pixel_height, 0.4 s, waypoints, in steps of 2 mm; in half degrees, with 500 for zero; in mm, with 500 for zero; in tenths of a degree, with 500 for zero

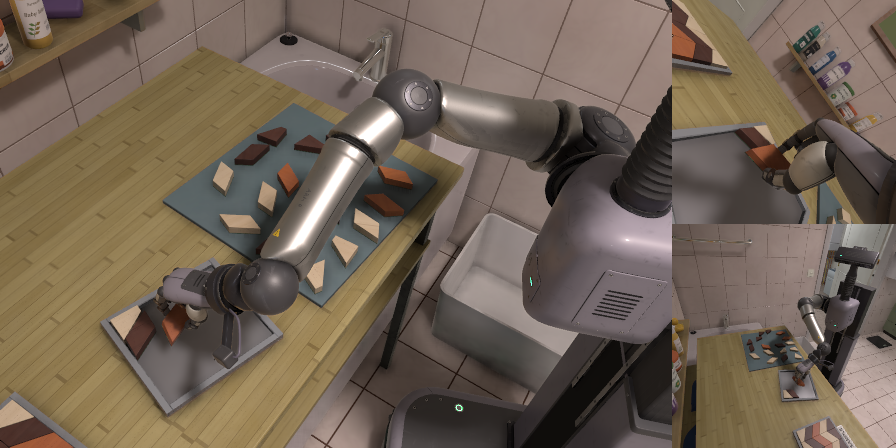R -164 753 478, -24 97 11, -89 -26 37, 15, tips 13 19 104, 12 56 106, 6 38 53, -9 36 47. Base. Camera 1618, 6 75 66, 100 -8 0

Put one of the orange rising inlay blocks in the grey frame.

R155341425501484503485t501512497i502488497m500500500r500500500
